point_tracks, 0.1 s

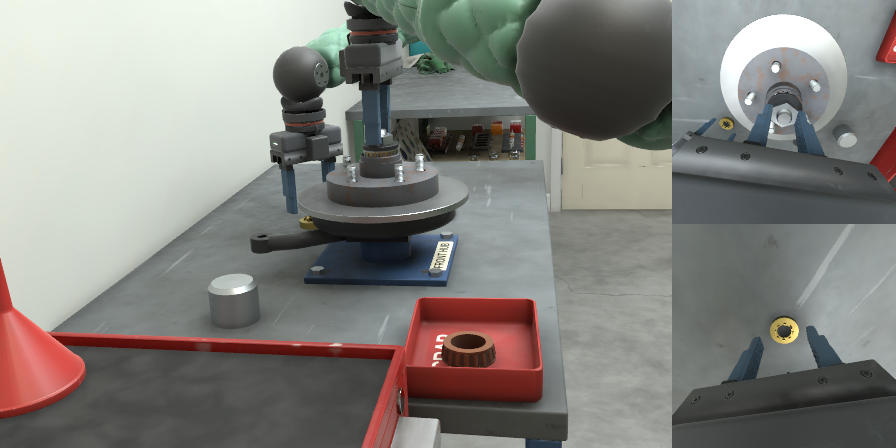R -42 -37 1290, 7 96 28, 84 -21 50, 61. L 57 -123 1058, 6 96 29, -34 29 -89, 32. Camera 373, -7 -96 -29
0: (304.2, 129.0, 1.256)
1: (288.6, 205.7, 1.270)
2: (330.3, 196.2, 1.311)
10: (373.1, 41.4, 1.023)
11: (371.1, 135.6, 1.035)
12: (382.3, 128.5, 1.081)

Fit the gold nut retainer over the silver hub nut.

0: (304.2, 129.0, 1.256)
1: (288.5, 205.6, 1.270)
2: (330.3, 196.2, 1.311)
10: (373.2, 41.7, 1.023)
11: (372.5, 135.1, 1.039)
12: (381.4, 129.5, 1.076)
